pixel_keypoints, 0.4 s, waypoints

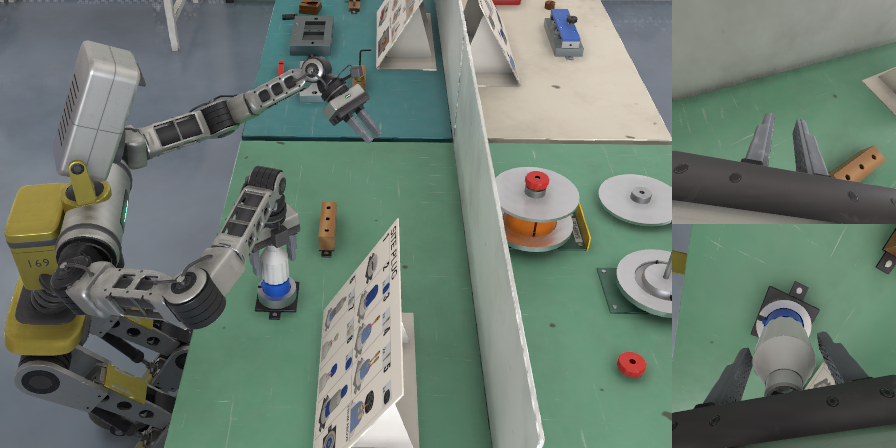R -130 81 1635, 2 77 64, 82 -38 43, 74. L 87 -215 1868, 64 76 -4, -64 50 -58, 23. Base. Camera 1214, -2 -77 -64

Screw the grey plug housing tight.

R434490500429577492447535508 L503310500 B500500500
